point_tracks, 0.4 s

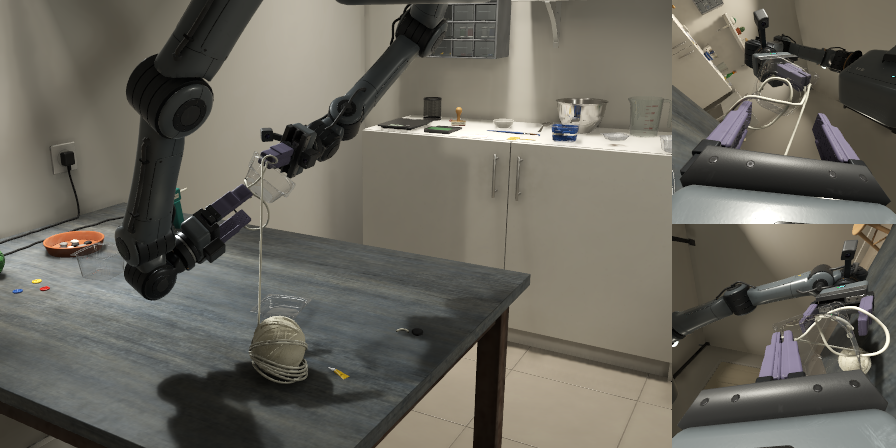R -126 -121 1355, -45 26 -86, -36 83 44, 3. L -172 -33 1331, 70 -58 41, 13 -47 -87, 84. Base. Camera 592, -2 -96 -29
0: (298.9, 147.2, 1.458)
1: (269.6, 152.9, 1.350)
2: (265.6, 163.6, 1.360)
10: (189.8, 243.8, 1.281)
11: (241.7, 190.8, 1.285)
12: (240.8, 218.7, 1.376)
base: (0.000, 0.000, 0.000)

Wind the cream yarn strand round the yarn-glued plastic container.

0: (298.9, 146.2, 1.457)
1: (269.7, 151.2, 1.349)
2: (265.4, 163.2, 1.360)
10: (191.9, 239.9, 1.286)
11: (243.7, 187.1, 1.290)
12: (242.5, 215.2, 1.381)
